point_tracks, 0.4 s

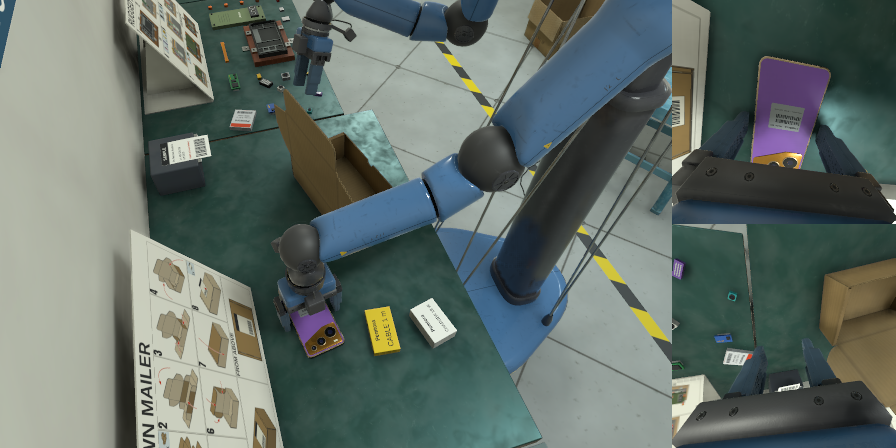R -75 -339 1172, -22 82 52, 52 55 -65, 50. L -50 174 945, 1 61 79, 91 -34 24, 94. Base. Camera 870, -2 -61 -80
0: (314.0, 33.4, 1.110)
1: (297.5, 79.0, 1.195)
2: (311.3, 89.4, 1.150)
10: (305.5, 280.1, 0.850)
11: (335.6, 300.5, 0.959)
12: (282.2, 322.8, 0.931)
base: (0.000, 0.000, 0.000)

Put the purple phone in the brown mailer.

0: (314.0, 33.5, 1.110)
1: (297.6, 79.0, 1.195)
2: (311.3, 89.5, 1.150)
10: (306.2, 280.7, 0.850)
11: (331.0, 303.2, 0.957)
12: (288.4, 320.9, 0.935)
